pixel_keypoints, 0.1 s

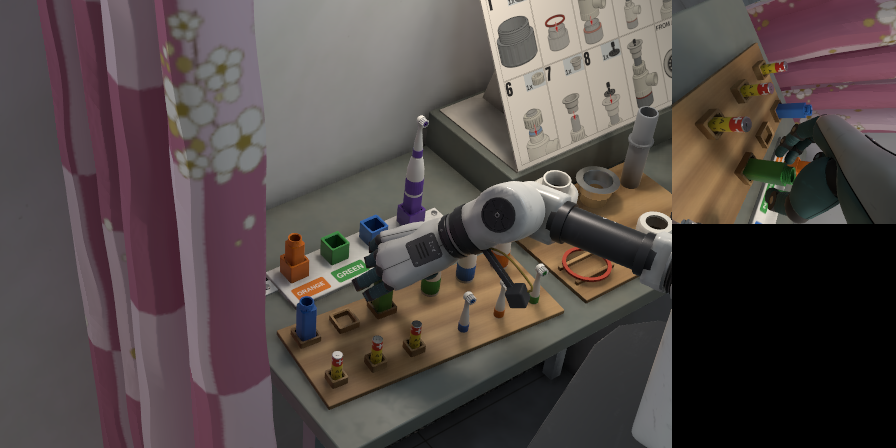R 68 79 1528, -31 25 92, -88 30 -38, 36, tips 15 21 124, 24 72 125, 7 72 125, -10 40 66, -21 39 60. Base. Camera 1930, 4 -75 -66

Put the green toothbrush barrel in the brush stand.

R581557501567575501529595500t499500500i500500500m500500500r500500500l501500499 B500500500
